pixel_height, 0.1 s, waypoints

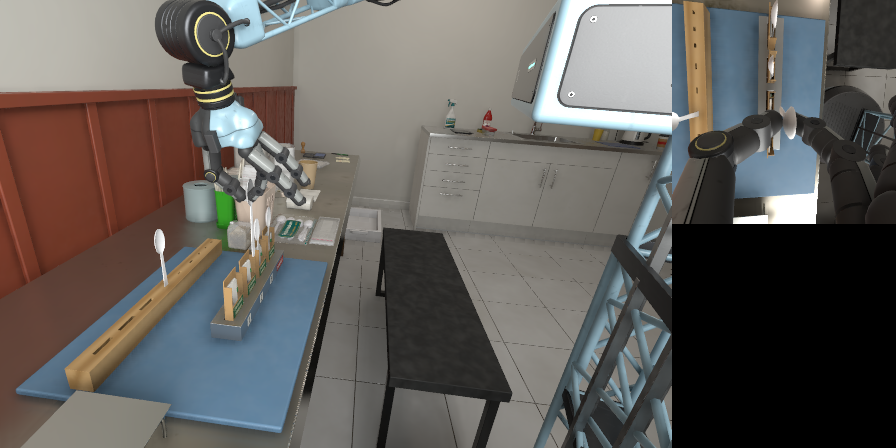R -161 208 656, 15 93 32, 99 -12 -12, 0, tips 0 -13 176, 30 110 168, 0 10 179, -30 111 168. Base. Camera 482, 2 37 93, 100 -7 0

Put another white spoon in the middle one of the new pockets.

R246195264501502500501t500501499i500500500m500495498r500500499 B501500500
